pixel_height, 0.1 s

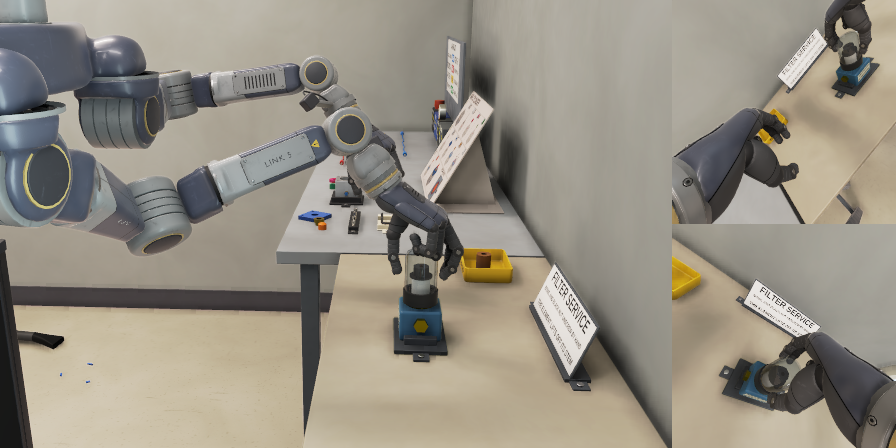R 127 372 1019, 0 100 1, 98 0 -18, 56, tips 15 11 124, 23 83 126, 6 82 126, -10 40 66, -21 39 59. L 65 318 1298, 0 100 0, -91 0 41, 40, tips 15 -19 124, 24 -75 125, 6 -74 125, -10 -41 65, -22 -39 59. Base. Camera 491, 0 28 96, 100 1 0

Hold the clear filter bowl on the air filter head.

R420266119499450499501t499500500i500500500m500500500r500500500l500500500 L370188172500500500501t500500500i500500500m500500500r500500500l500500500
